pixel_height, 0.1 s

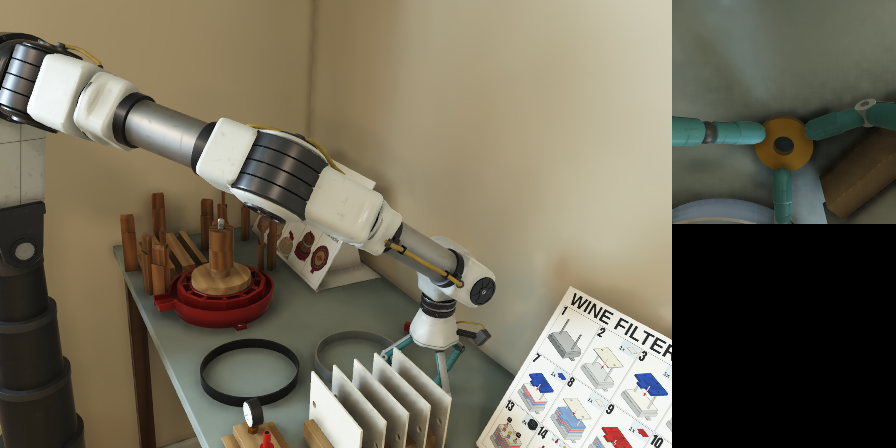R 200 690 851, 0 100 0, -76 0 -65, 35, tips 0 -22 166, 22 12 167, -22 11 167. Base. Camera 674, 2 37 93, 100 -6 0

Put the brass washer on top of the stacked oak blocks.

R426378042500500500485t500503499i493497497m507497497 B500500500
